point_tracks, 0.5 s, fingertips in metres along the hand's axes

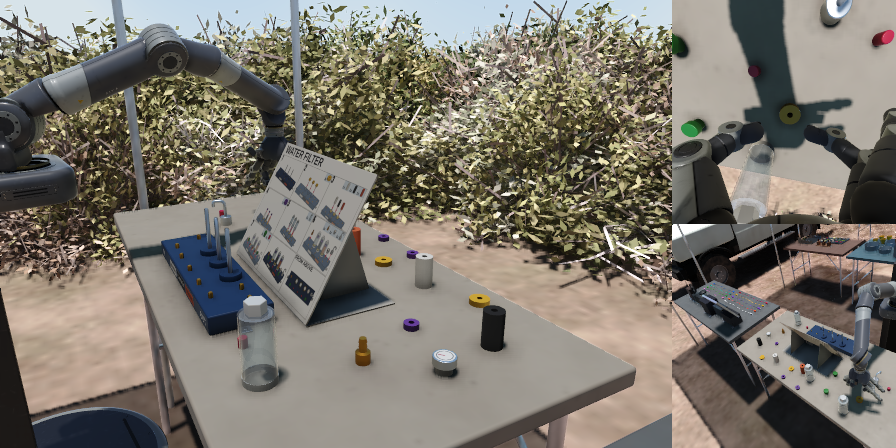R -189 -108 1707, 1 95 30, -65 -22 73, 49, tips 0 -37 159, 30 125 157, 0 35 161, -30 125 157. Base. Camera 518, -2 -95 -31
0: (274.4, 152.3, 1.671)
1: (282.4, 191.4, 1.682)
2: (270.2, 187.5, 1.732)
3 thumb: (0.000, -0.037, 0.159)
4 index: (0.030, 0.125, 0.157)
5 middle: (0.000, 0.035, 0.161)
6 ring: (-0.030, 0.125, 0.157)
base: (0.000, 0.000, 0.000)

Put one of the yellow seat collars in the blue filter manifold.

0: (276.8, 159.3, 1.699)
1: (285.0, 197.7, 1.711)
2: (272.8, 193.7, 1.761)
3 thumb: (0.000, -0.038, 0.159)
4 index: (0.030, 0.125, 0.156)
5 middle: (0.000, 0.035, 0.160)
6 ring: (-0.030, 0.125, 0.156)
